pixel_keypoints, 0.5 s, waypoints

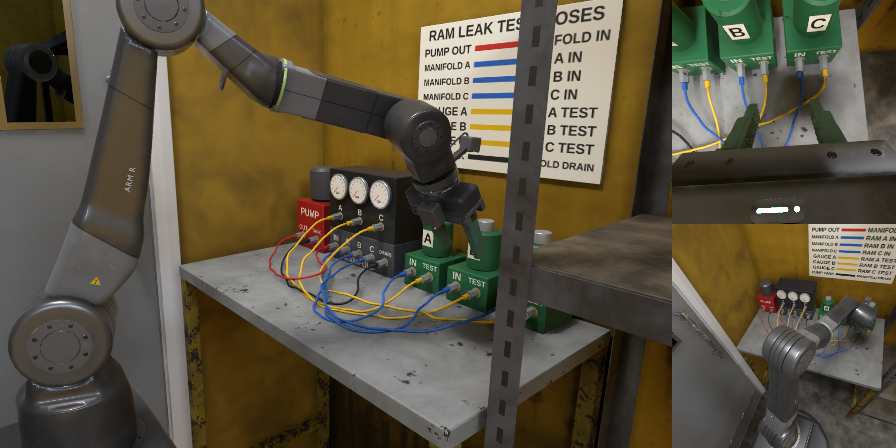R 207 35 822, 41 76 51, 63 18 -76, 57. Base. Camera 376, 0 -97 -23

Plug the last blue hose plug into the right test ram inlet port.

R564392460565477475612493450 B500500500
